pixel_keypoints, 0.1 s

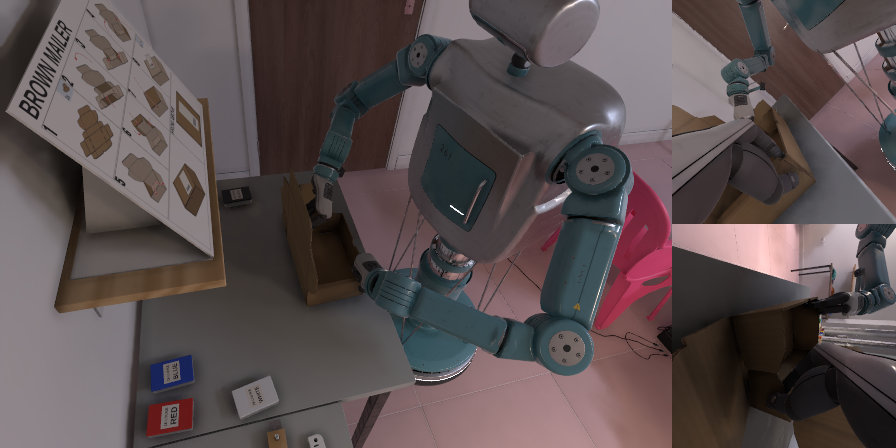R -94 5 1032, -72 60 34, 37 75 -55, 0, tips 21 38 125, 17 50 124, 7 45 63. L 56 140 933, -21 53 82, 27 84 -48, 0, tips 17 -38 122, 16 -62 125, 6 -45 64. Base. Camera 822, 9 -67 -73

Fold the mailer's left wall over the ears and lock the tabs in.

R496460503462498504464507504t505525489i506474485m500500500 L542562494526595502523578502t501475488i505530485m500500499 B500500500
